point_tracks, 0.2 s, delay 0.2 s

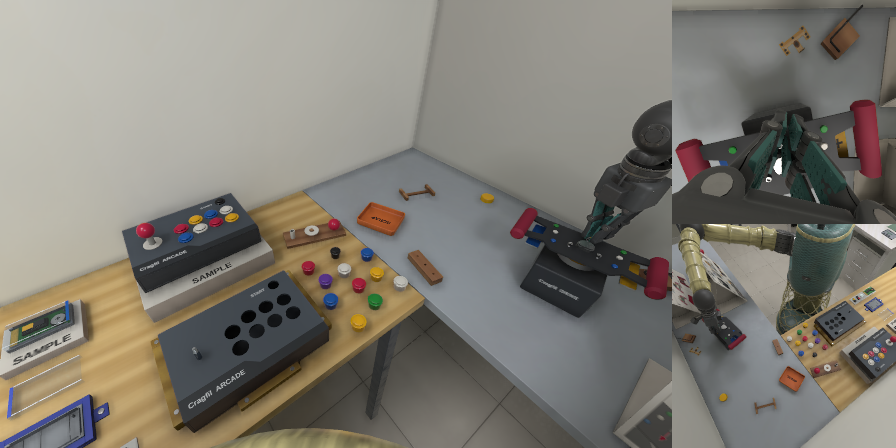R 559 15 629, 12 72 68, 31 63 -72, 7. Base. Camera 575, 0 -76 -65
0: (630.7, 184.0, 0.547)
1: (593.2, 226.1, 0.638)
2: (605.1, 234.2, 0.619)
base: (0.000, 0.000, 0.000)

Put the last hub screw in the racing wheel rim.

0: (632.4, 183.5, 0.544)
1: (599.2, 228.5, 0.629)
2: (605.5, 234.9, 0.614)
